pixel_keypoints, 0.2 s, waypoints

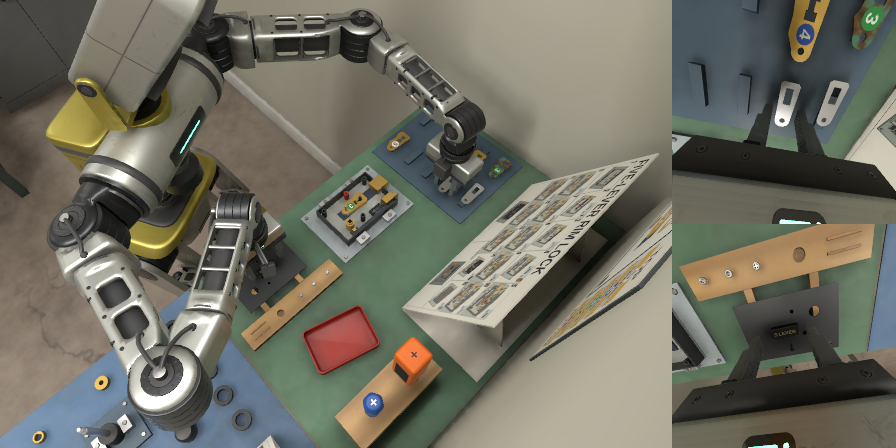R -145 78 928, 7 47 88, -74 62 -28, 61. L 247 -89 1029, 5 47 88, 67 64 -38, 32. Base. Camera 896, -6 -47 -88

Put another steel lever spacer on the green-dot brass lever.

L618392499614446502603433496 B500500500
